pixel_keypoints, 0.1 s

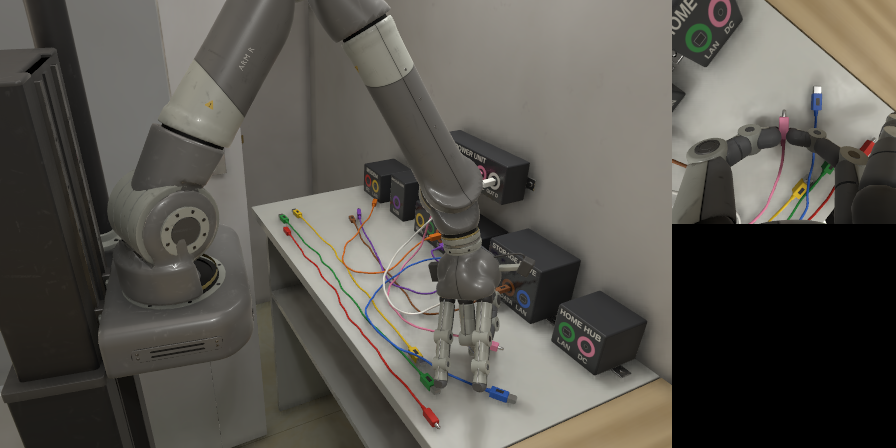R 250 201 897, 27 93 26, -50 36 -79, 5, tips 0 -16 157, 30 127 155, 0 13 160, -30 126 155. Camera 648, 0 -88 -47

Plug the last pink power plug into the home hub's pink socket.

R641590475657678483656689485t500518489i500500500m500470478r500500500
